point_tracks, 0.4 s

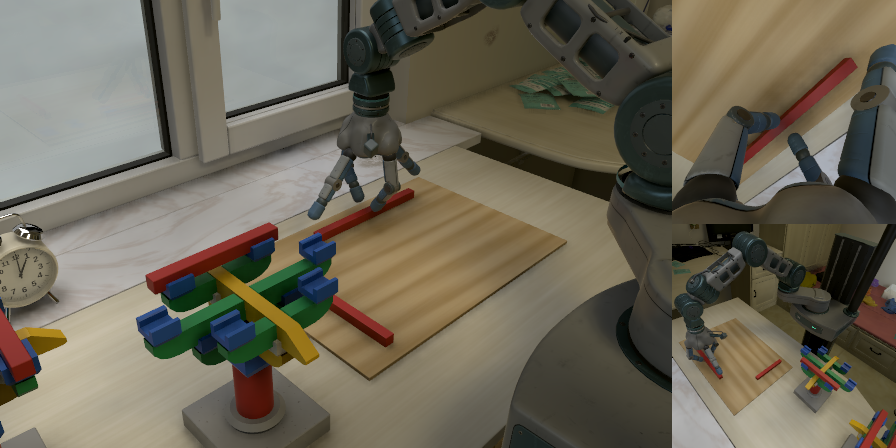R 55 -46 1110, -1 87 50, -68 -37 63, 22, tips 0 -21 158, 123 0 139, 0 21 157, -124 0 138. Base. Camera 568, 1 -86 -51
0: (368.9, 132.6, 1.050)
1: (375.2, 200.8, 1.097)
2: (358.0, 192.5, 1.124)
3: (0.000, -0.021, 0.158)
4: (0.123, 0.000, 0.139)
5: (0.000, 0.021, 0.157)
6: (-0.124, 0.000, 0.138)
base: (0.000, 0.000, 0.000)

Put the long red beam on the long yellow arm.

0: (368.9, 134.4, 1.052)
1: (375.2, 202.3, 1.099)
2: (358.0, 193.9, 1.126)
3: (0.000, -0.022, 0.158)
4: (0.124, 0.000, 0.138)
